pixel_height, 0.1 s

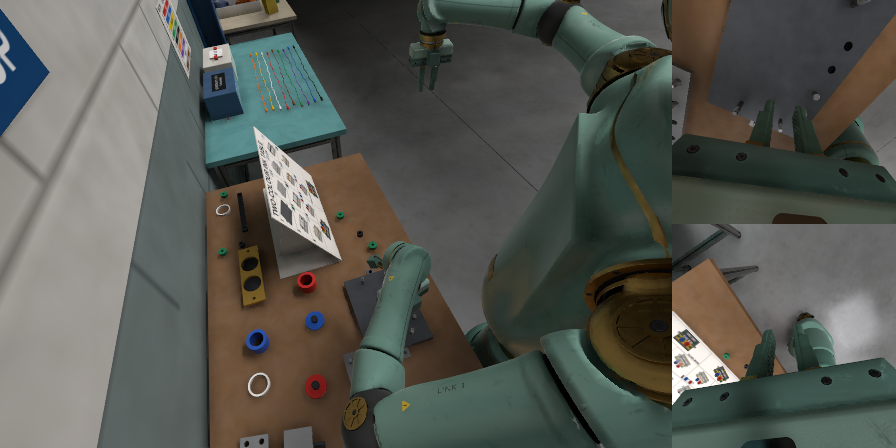R 232 485 948, 0 100 0, 100 0 6, 23. L 87 733 336, 0 100 -1, 86 1 52, 24. Base. Camera 806, -7 76 65, 100 10 0

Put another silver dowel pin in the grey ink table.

R425085321500500500500 L388325073500500500500 B500500500
